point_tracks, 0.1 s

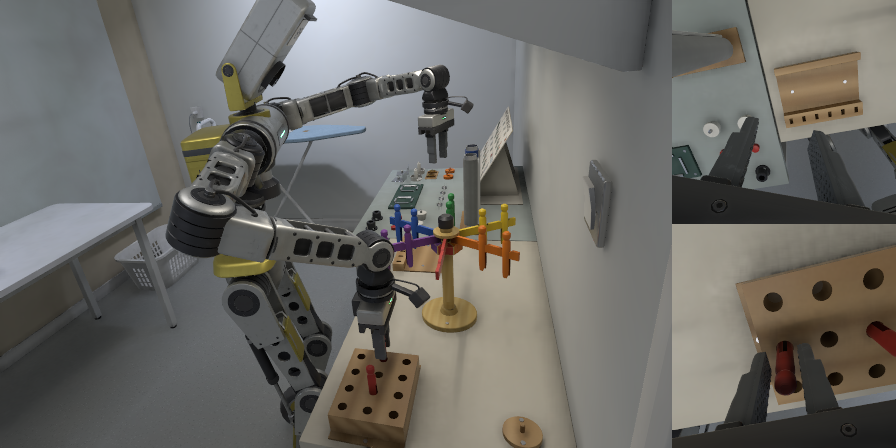R 89 236 822, 13 91 40, -31 42 -85, 25. L 285 -190 1195, 14 91 40, -67 38 -63, 45. Base. Camera 628, -13 -91 -40
0: (375.6, 293.1, 0.775)
1: (383.9, 338.1, 0.842)
2: (378.9, 353.6, 0.803)
10: (435.0, 111.6, 1.147)
11: (430.9, 158.4, 1.174)
12: (443.0, 151.8, 1.215)
base: (0.000, 0.000, 0.000)

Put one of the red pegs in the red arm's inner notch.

0: (375.6, 293.0, 0.775)
1: (382.6, 342.2, 0.831)
2: (380.4, 349.1, 0.814)
10: (435.0, 111.7, 1.147)
11: (430.9, 158.4, 1.174)
12: (443.0, 151.8, 1.215)
